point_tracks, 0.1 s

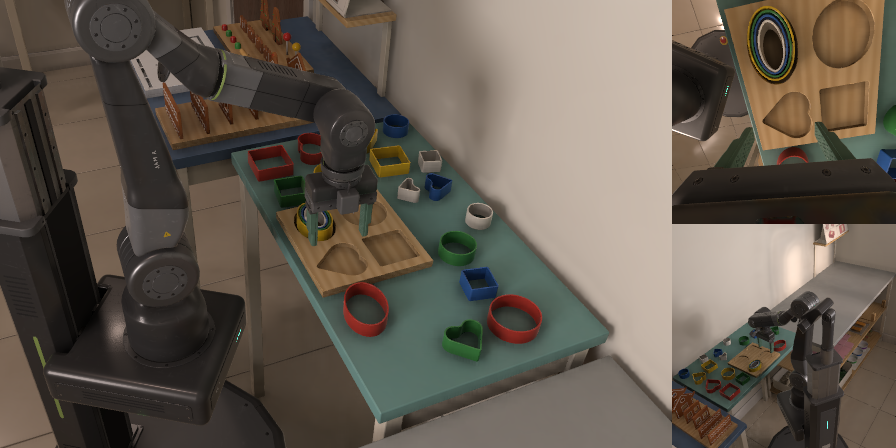R 4 15 1233, -4 76 64, 95 -18 27, 81. Base. Camera 877, 4 -77 -64
0: (340.8, 175.6, 1.155)
1: (309.5, 236.9, 1.219)
2: (364.8, 226.4, 1.246)
base: (0.000, 0.000, 0.000)

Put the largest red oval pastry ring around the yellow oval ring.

0: (354.4, 197.3, 1.119)
1: (321.4, 258.9, 1.184)
2: (379.0, 249.2, 1.208)
